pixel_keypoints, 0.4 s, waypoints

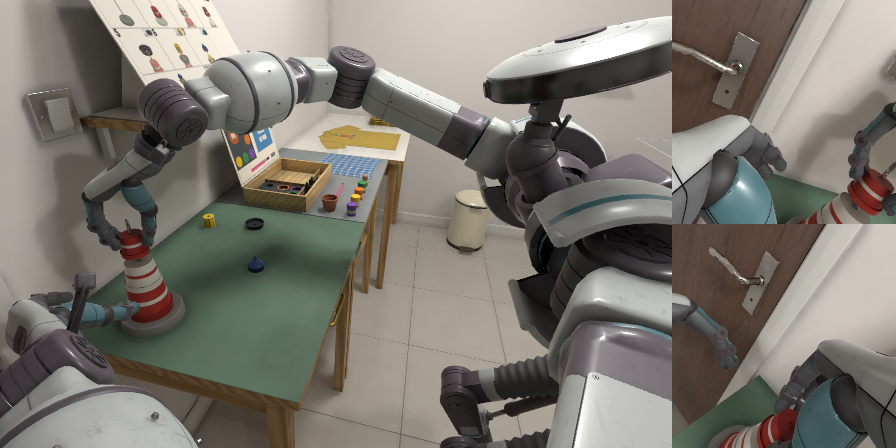R -383 26 663, -2 87 49, -99 4 -11, 31, tips 21 30 153, 31 81 155, 5 82 155. L -393 134 579, 2 1 100, 100 7 -2, 92, tips 21 -2 153, 30 -114 155, 6 -114 154. Base. Camera 1359, 3 -87 -49

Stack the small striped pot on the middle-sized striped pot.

R279442512307530510287531512t501519496i499488497m501493498 L195651499292625500227617499t500499500i500501500m500500500 B500500500
